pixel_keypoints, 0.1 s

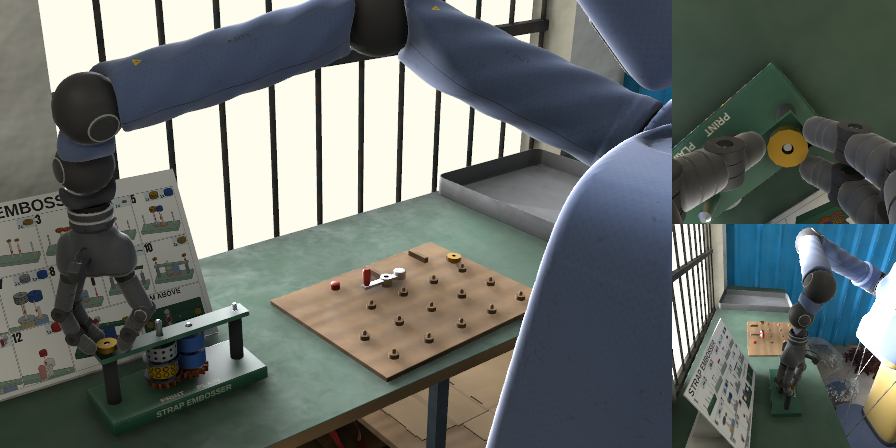R -329 164 1200, 1 92 40, -99 -5 13, 25, tips 0 -25 176, 15 23 178, -15 23 178. Camera 1581, 0 -92 -40

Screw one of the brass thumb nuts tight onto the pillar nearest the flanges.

R263554501290661509255670493t500498500i500502500m500503500
